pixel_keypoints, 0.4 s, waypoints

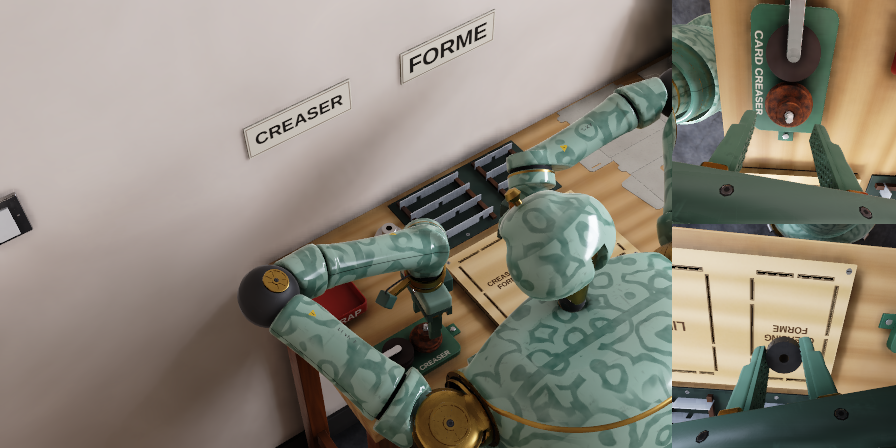R 345 47 1749, 8 65 76, -64 61 -46, 30. L 162 170 1693, 9 65 76, -38 -68 63, 53. Base. Camera 1513, -8 -64 -76

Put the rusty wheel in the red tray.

R689473500690527498678547501 L586598521578633520596679521 B500500500
